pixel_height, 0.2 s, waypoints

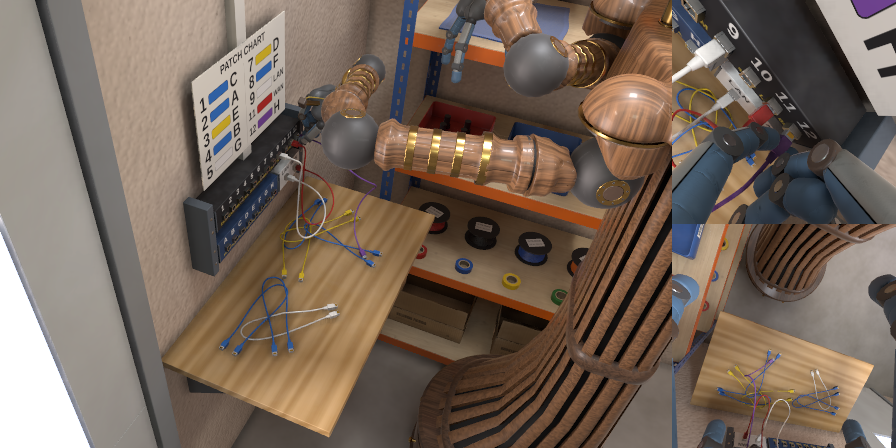R 385 662 1341, 13 97 -21, -71 -5 -70, 195, tips 0 -110 179, 109 0 179, 0 109 179, -109 0 179. L -36 929 1415, -54 81 24, -80 -58 16, 0, tips 0 -21 145, 16 -4 181, 0 25 104, -12 -5 181. Base. Camera 1254, 3 66 75, 100 -5 0

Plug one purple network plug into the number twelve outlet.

R483063592t500500500i500500500m500500500r500500500 L301133325500500500500t500495495i486504493m500500506r514503492 B500500500
